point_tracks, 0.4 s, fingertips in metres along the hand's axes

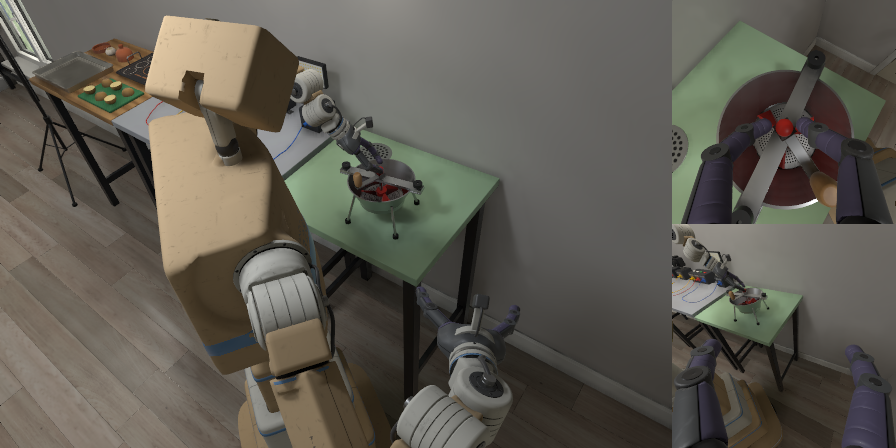R 211 126 780, 20 -36 91, 97 17 -15, 126, tips 0 -74 146, 0 74 147. L 119 -167 1369, 69 53 49, -4 71 -70, 25, tips 0 21 146, 0 -20 147. Base. Camera 1046, -10 -70 -70
0: (470.2, 346.2, 0.671)
1: (420.9, 293.0, 0.791)
2: (513.4, 311.0, 0.769)
3 thumb: (0.000, -0.074, 0.146)
4 index: (0.000, 0.074, 0.147)
10: (348.3, 137.3, 1.310)
11: (377.5, 168.5, 1.353)
12: (377.2, 158.6, 1.384)
13 thumb: (0.000, 0.021, 0.146)
14 index: (0.000, -0.020, 0.147)
base: (0.000, 0.000, 0.000)

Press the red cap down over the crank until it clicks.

0: (470.1, 346.3, 0.671)
1: (420.8, 293.1, 0.791)
2: (513.3, 311.0, 0.769)
10: (348.6, 139.8, 1.316)
11: (377.6, 170.8, 1.359)
12: (377.3, 160.9, 1.390)
